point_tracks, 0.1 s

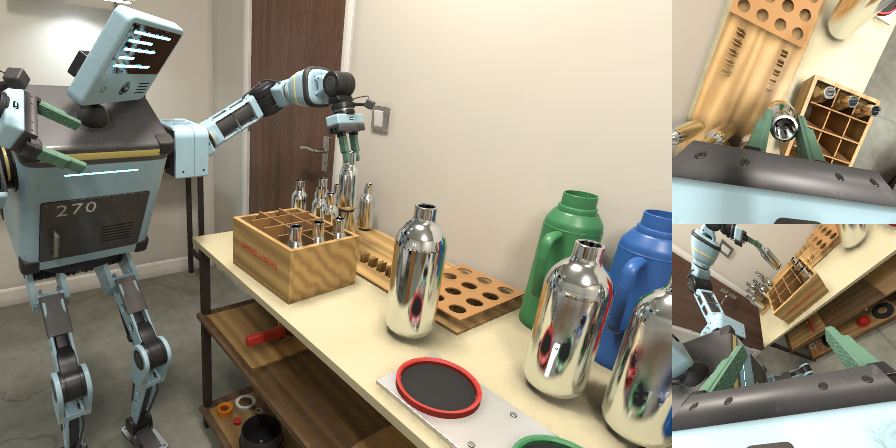R -476 -146 798, 54 29 79, 39 74 -54, 110. L 44 -190 1255, 17 98 9, -67 18 -72, 31. Base. Camera 542, 8 -95 -32
0: (-2.5, 110.3, 0.703)
1: (71.0, 120.5, 0.833)
2: (76.0, 166.6, 0.763)
10: (343.4, 114.7, 1.244)
11: (344.5, 157.4, 1.237)
12: (356.2, 156.1, 1.274)
base: (0.000, 0.000, 0.000)

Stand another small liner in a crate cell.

0: (-2.8, 110.4, 0.703)
1: (70.8, 120.6, 0.833)
2: (75.8, 166.7, 0.762)
10: (330.9, 111.8, 1.200)
11: (330.6, 155.9, 1.194)
12: (342.2, 155.4, 1.218)
